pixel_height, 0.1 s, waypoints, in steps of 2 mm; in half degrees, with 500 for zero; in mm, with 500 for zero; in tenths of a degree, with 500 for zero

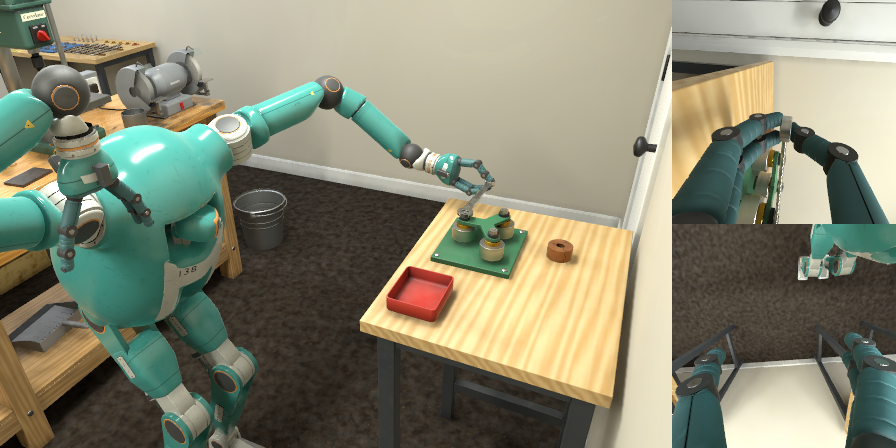R -385 430 732, 0 100 0, 50 0 87, 126, tips 0 -75 146, 12 74 147, -12 74 147. L 374 652 1315, 81 12 -57, 11 -99 -6, 0, tips 0 8 145, 12 -8 146, -12 -9 146. Base. Camera 1591, -3 50 87, 100 5 0

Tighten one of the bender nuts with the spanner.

R107237580500500500500 L491182470499499501500t500476486i500525485m500528482 B500500500
